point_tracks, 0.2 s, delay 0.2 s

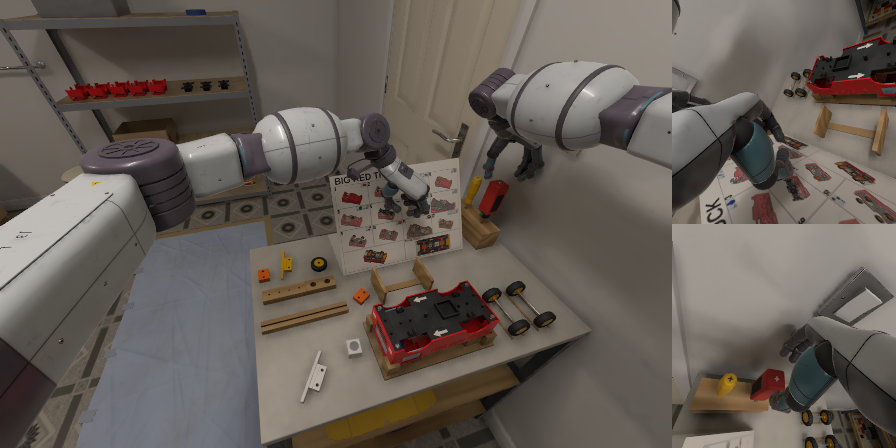R 493 -148 787, 2 76 65, 100 3 -6, 68, tips 21 14 153, 34 102 155, 9 102 155. L 189 -32 756, 9 59 80, -92 -25 29, 4, tips 24 -41 134, 27 -76 136, 9 -54 93. Base. Camera 663, 0 -76 -66
0: (521.7, 131.9, 0.709)
1: (488.5, 172.0, 0.790)
2: (519.8, 172.4, 0.784)
3: (0.021, 0.014, 0.153)
4: (0.034, 0.102, 0.155)
5: (0.009, 0.102, 0.155)
10: (407.9, 180.9, 0.660)
11: (398.3, 210.5, 0.760)
12: (406.7, 212.5, 0.753)
13: (0.024, -0.041, 0.134)
14: (0.027, -0.076, 0.136)
15: (0.009, -0.054, 0.093)
base: (0.000, 0.000, 0.000)

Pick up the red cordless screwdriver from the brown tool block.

0: (518.3, 137.4, 0.720)
1: (485.5, 176.2, 0.801)
2: (516.4, 177.0, 0.795)
14: (0.027, -0.075, 0.136)
